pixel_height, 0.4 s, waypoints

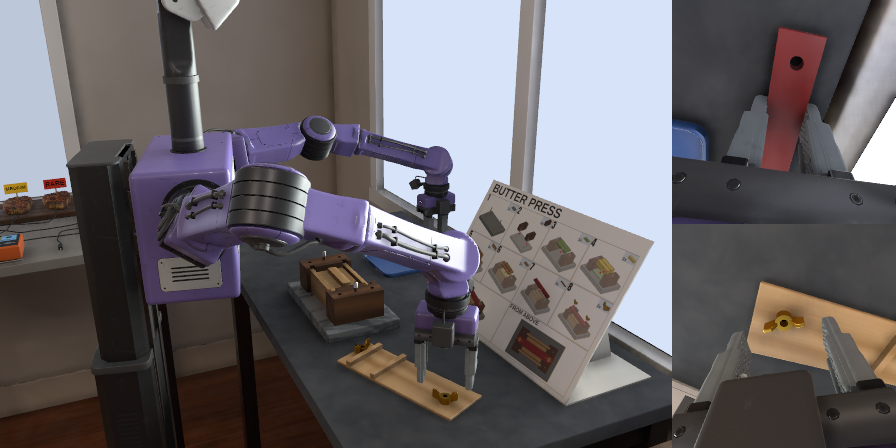R 161 595 920, 0 100 0, -95 0 31, 68. L 255 638 1681, 0 100 0, 92 0 39, 31. Base. Camera 651, -1 33 94, 100 3 0

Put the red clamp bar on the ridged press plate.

R444375057 L433227039500500500469 B500500500
